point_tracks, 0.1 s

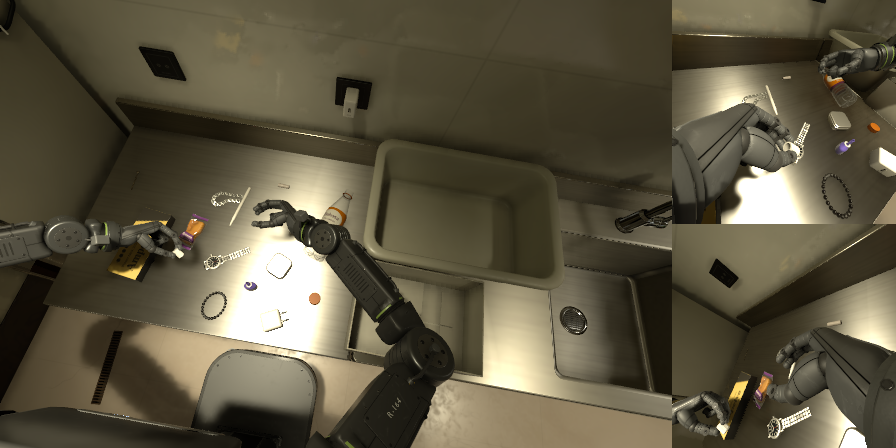R -189 -18 775, -98 15 10, -4 -72 70, 30, tips 12 17 104, 20 59 105, 5 61 105, -8 34 55, -18 33 50. L -385 64 765, 59 66 46, -35 73 -59, 8, tips 13 -30 104, 20 -51 106, 5 -50 105, -8 -35 49, -18 -34 44. Base. Camera 1666, 5 -38 -92
0: (305.0, 207.8, 0.762)
1: (255.1, 223.0, 0.758)
2: (257.9, 208.5, 0.792)
3: (0.012, 0.017, 0.104)
4: (0.020, 0.059, 0.105)
5: (0.005, 0.061, 0.105)
6: (-0.008, 0.034, 0.055)
7: (-0.018, 0.033, 0.050)
10: (128.3, 215.9, 0.709)
11: (169.2, 254.4, 0.756)
12: (176.8, 245.4, 0.773)
13: (0.013, -0.030, 0.104)
14: (0.020, -0.051, 0.106)
15: (0.005, -0.050, 0.105)
16: (-0.008, -0.035, 0.049)
17: (-0.018, -0.034, 0.044)
base: (0.000, 0.000, 0.000)

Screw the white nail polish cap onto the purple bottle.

0: (304.6, 207.8, 0.765)
1: (254.5, 221.6, 0.759)
2: (257.2, 208.3, 0.792)
3: (0.013, 0.021, 0.104)
4: (0.020, 0.057, 0.105)
5: (0.005, 0.058, 0.105)
10: (141.3, 212.6, 0.734)
11: (187.1, 243.6, 0.757)
12: (191.6, 237.8, 0.772)
13: (0.014, -0.039, 0.102)
14: (0.019, -0.046, 0.104)
15: (0.005, -0.046, 0.104)
16: (-0.008, -0.035, 0.048)
17: (-0.017, -0.034, 0.045)
